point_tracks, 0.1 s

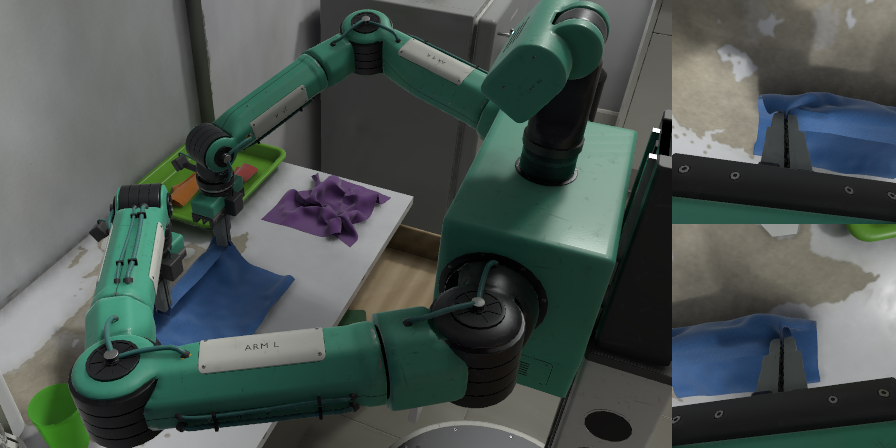R -221 28 1318, 0 78 62, 41 -57 71, 2. L -303 137 1178, -1 78 62, 41 -56 72, 2. Base. Camera 1692, 1 -78 -62
0: (215.9, 187.2, 1.244)
1: (219.5, 240.4, 1.310)
2: (225.5, 233.9, 1.326)
10: (151.3, 249.0, 1.103)
11: (166.0, 297.1, 1.186)
12: (158.5, 305.3, 1.170)
base: (0.000, 0.000, 0.000)

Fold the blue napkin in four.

0: (217.8, 186.7, 1.241)
1: (221.1, 240.2, 1.308)
2: (227.4, 233.2, 1.325)
10: (152.8, 248.3, 1.102)
11: (167.7, 296.3, 1.184)
12: (159.7, 305.0, 1.167)
